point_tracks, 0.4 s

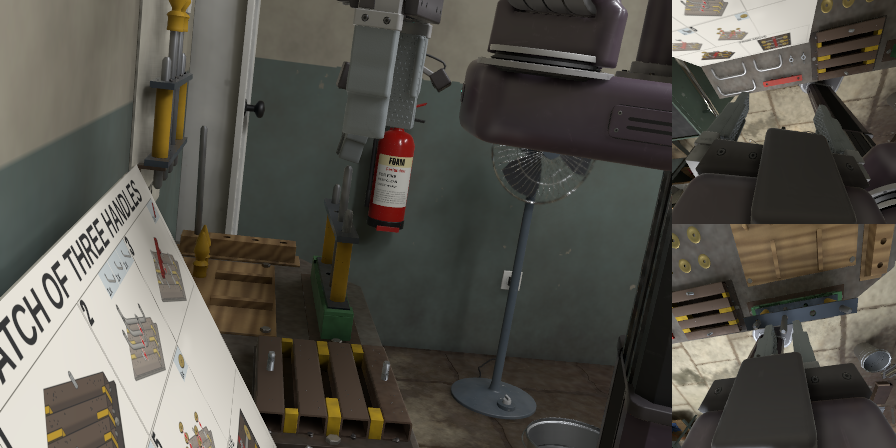R 19 -102 1083, -32 93 20, -9 -24 97, 26. L 35 -82 588, -14 96 23, 29 -18 94, 94. Camera 386, 13 -97 -23
0: (376.8, 66.5, 1.059)
1: (350.1, 152.1, 1.061)
2: (346.7, 147.2, 1.105)
10: (406.6, -51.0, 0.561)
11: (397.5, 111.0, 0.642)
12: (362.6, 118.3, 0.535)

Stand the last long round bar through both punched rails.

0: (371.8, 48.7, 1.062)
1: (345.9, 134.2, 1.064)
2: (342.7, 130.2, 1.108)
10: (405.1, -50.9, 0.561)
11: (396.3, 111.1, 0.642)
12: (361.2, 118.3, 0.535)
